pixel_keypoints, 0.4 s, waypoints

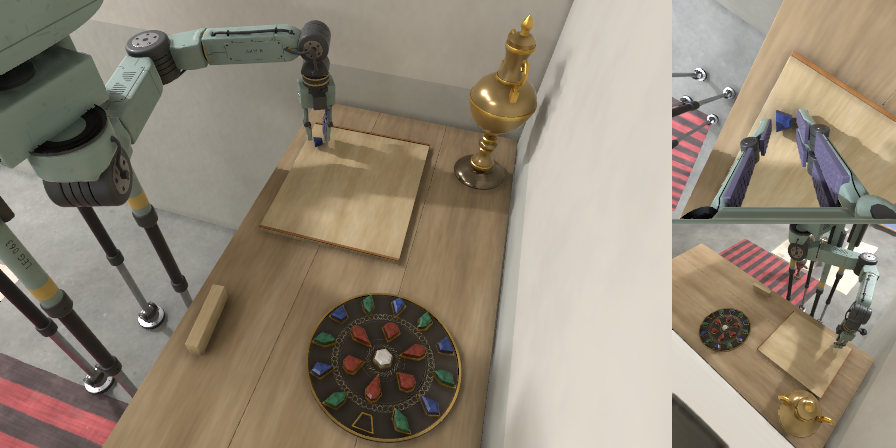R -47 -239 1183, 0 65 76, 98 -16 14, 32. Base. Camera 794, 0 -65 -76

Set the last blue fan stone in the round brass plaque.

R480309507
